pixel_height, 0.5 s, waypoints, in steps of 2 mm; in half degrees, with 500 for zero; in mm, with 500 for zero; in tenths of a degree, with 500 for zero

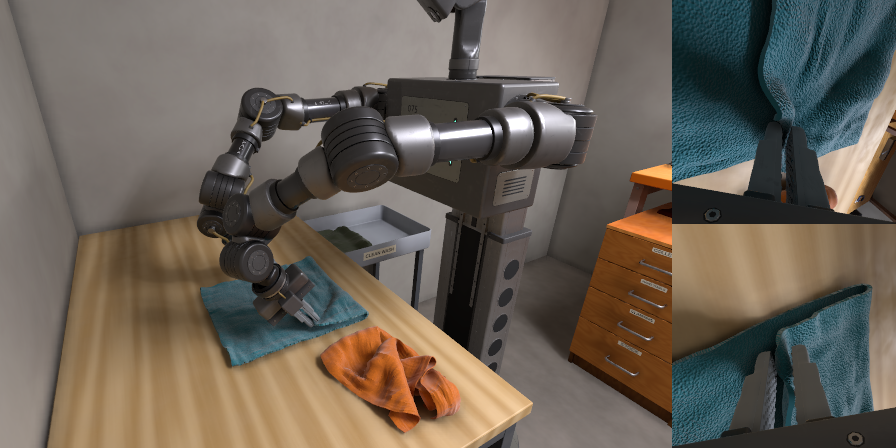R -168 489 858, 52 81 29, 70 -59 40, 14. L -53 489 647, 51 81 28, 71 -58 39, 6. Base. Camera 1320, 0 39 92, 100 0 0

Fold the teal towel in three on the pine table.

R268267416500500501508 L308317416500500499516 B500500500
